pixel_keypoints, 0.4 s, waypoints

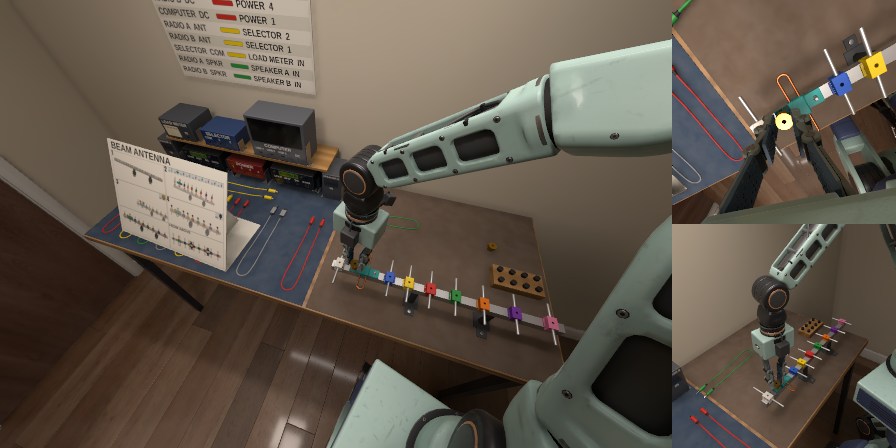R 49 90 622, 0 62 78, 83 44 -35, 22. Head 33 52. Camera 676, 0 -62 -78

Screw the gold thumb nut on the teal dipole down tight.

R521509498517543504519562493 E499500
